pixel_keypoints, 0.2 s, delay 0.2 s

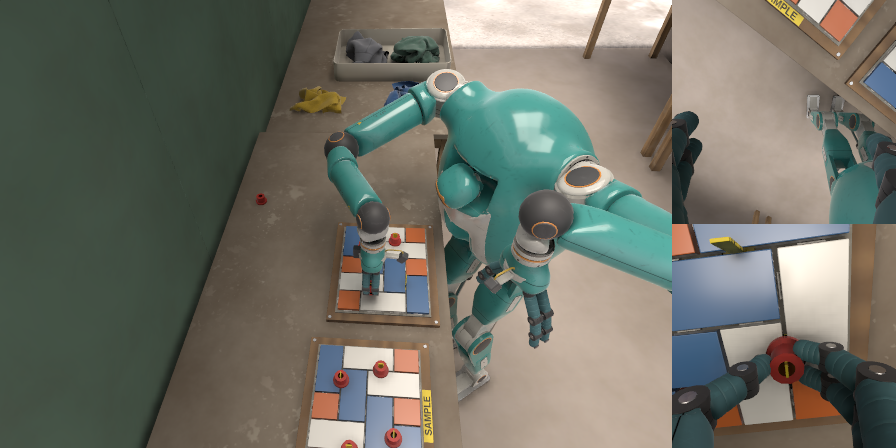R 92 151 1152, 5 70 71, -16 71 -69, 16, tips 0 -17 145, 12 15 146, -12 18 147. L 315 149 822, 5 69 72, -46 -62 63, 126, tips 0 75 145, 12 -74 147, -12 -74 147. Base. Camera 995, -5 -69 -72

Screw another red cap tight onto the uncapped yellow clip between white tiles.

R535542500539586492532591507t500518492i500487495m500483493 L687559500 B500500500
